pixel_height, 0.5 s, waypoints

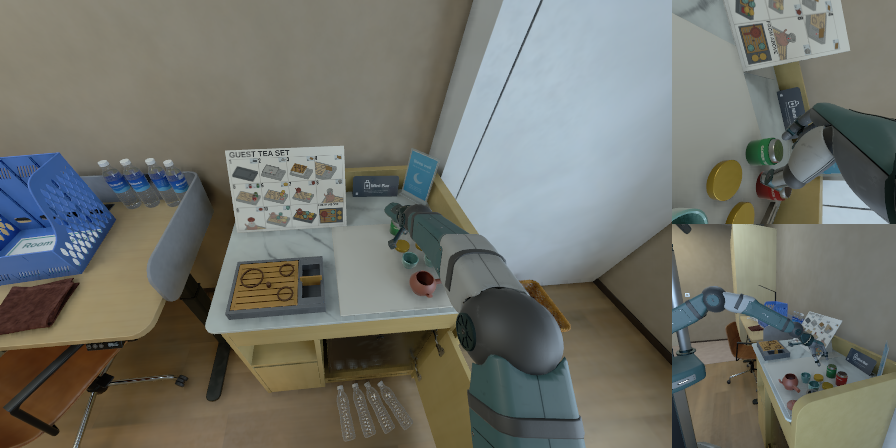R 214 599 608, 36 88 32, -45 -13 88, 38, tips 15 10 124, 15 83 125, 6 44 74. Base. Head 60 45. Camera 695, 0 70 71, 100 0 0

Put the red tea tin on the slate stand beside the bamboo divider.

R419212098504485466499t500500500i500500500m500500499 B500500500 E499500
